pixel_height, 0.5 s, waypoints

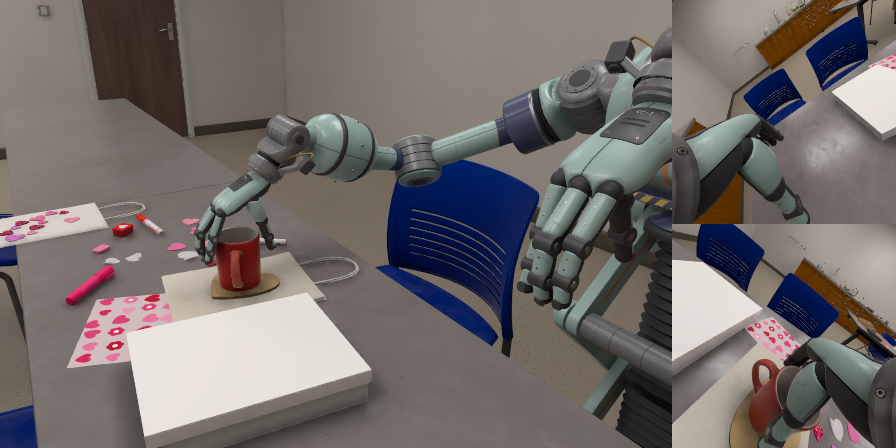R -174 398 872, -2 100 0, -88 -2 -47, 96, tips 15 -14 122, 21 102 125, 4 104 126, -13 103 122. L 206 204 412, 0 100 0, 86 0 51, 96, tips 15 12 123, 21 -106 124, 4 -106 125, -13 -107 122. Camera 480, 0 37 93, 100 1 0

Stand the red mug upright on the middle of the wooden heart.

R241219138t499493495i500510495m500509496r500511496 L581264276
